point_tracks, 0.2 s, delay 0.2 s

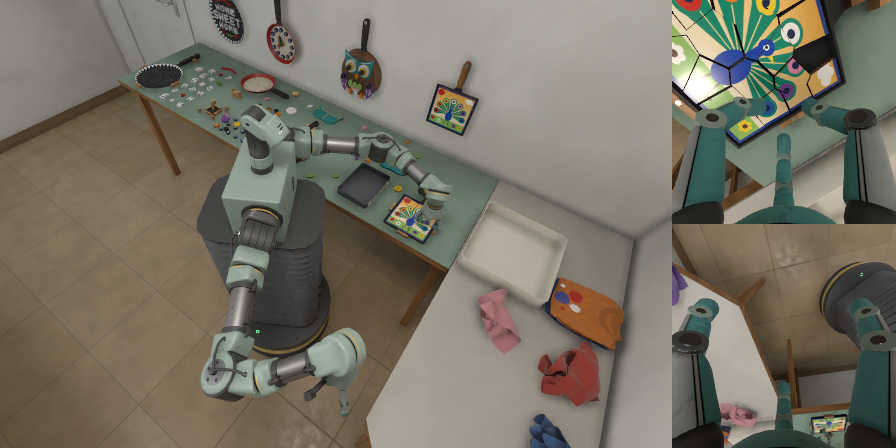R 1 399 857, -5 59 80, -23 -79 57, 142, tips 0 -82 147, 71 41 147, -71 41 147. L 391 -14 1369, 12 42 90, 53 -79 29, 46, tips 0 31 146, 27 -16 146, -27 -16 146. Base. Camera 1128, 5 -60 -80
0: (338.1, 364.7, 0.760)
1: (343.0, 410.8, 0.811)
2: (328.7, 345.0, 0.903)
3: (0.000, -0.082, 0.147)
4: (0.071, 0.041, 0.147)
5: (-0.071, 0.041, 0.147)
10: (433.1, 206.4, 1.261)
11: (432.6, 213.4, 1.379)
12: (425.4, 226.0, 1.359)
13: (0.000, 0.031, 0.146)
14: (0.027, -0.016, 0.146)
15: (-0.027, -0.016, 0.146)
base: (0.000, 0.000, 0.000)

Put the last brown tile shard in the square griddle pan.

0: (338.1, 364.5, 0.760)
1: (343.0, 410.7, 0.810)
2: (328.6, 344.9, 0.903)
10: (437.4, 196.6, 1.214)
11: (436.4, 204.8, 1.332)
12: (429.0, 217.8, 1.312)
13: (0.000, 0.031, 0.147)
14: (0.027, -0.015, 0.146)
15: (-0.028, -0.016, 0.147)
